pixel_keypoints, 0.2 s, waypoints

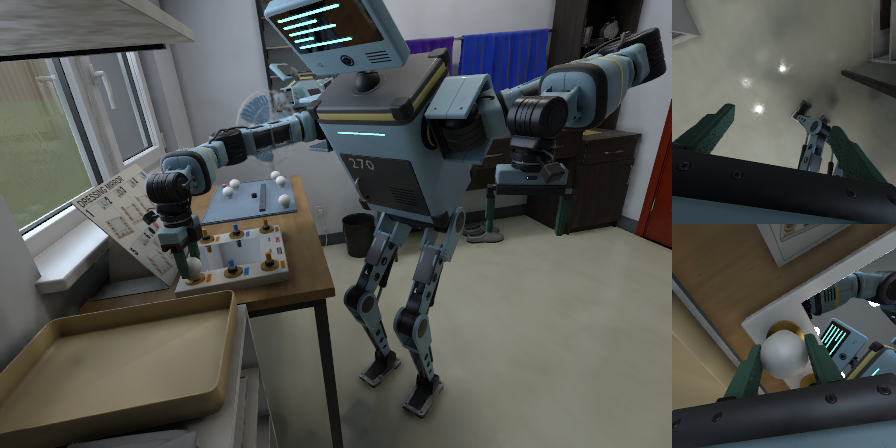R -362 110 872, 9 92 38, 8 -39 92, 48. L 367 6 683, 10 92 39, -94 -4 34, 110. Base. Camera 474, -9 -92 -39

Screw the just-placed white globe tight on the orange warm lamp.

R344498499346572509367555491 L692414500 B500500500
